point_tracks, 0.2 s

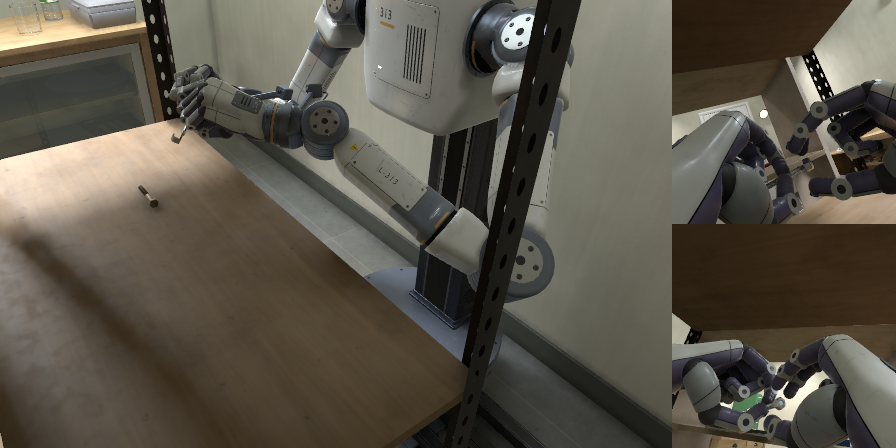R -222 -180 820, -10 67 -73, -32 -72 -62, 24, tips 15 27 124, 24 66 125, 6 66 125, -10 40 66, -21 39 60. L -232 -156 798, -84 29 46, 53 63 57, 0, tips 18 -39 106, 19 -52 108, 6 -45 63, -10 -42 56, -22 -42 51. Camera 1279, 1 -83 -56
0: (215.2, 73.9, 0.908)
1: (201.0, 120.7, 0.833)
2: (187.6, 96.8, 0.806)
3: (0.015, 0.027, 0.124)
4: (0.024, 0.066, 0.125)
5: (0.006, 0.066, 0.125)
6: (-0.010, 0.040, 0.066)
7: (-0.021, 0.039, 0.060)
10: (242.7, 89.7, 0.742)
11: (188.2, 126.3, 0.803)
12: (179.1, 116.7, 0.792)
13: (0.018, -0.039, 0.106)
14: (0.019, -0.052, 0.108)
15: (0.006, -0.045, 0.063)
16: (-0.010, -0.042, 0.056)
17: (-0.022, -0.042, 0.051)

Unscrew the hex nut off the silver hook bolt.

0: (215.4, 73.8, 0.908)
1: (200.1, 119.0, 0.831)
2: (188.7, 98.4, 0.808)
3: (0.015, 0.031, 0.124)
4: (0.024, 0.061, 0.125)
5: (0.006, 0.061, 0.125)
10: (242.4, 89.6, 0.742)
11: (188.0, 126.4, 0.804)
12: (178.9, 116.6, 0.792)
13: (0.020, -0.051, 0.101)
14: (0.024, -0.034, 0.091)
16: (-0.011, -0.042, 0.057)
17: (-0.021, -0.041, 0.052)
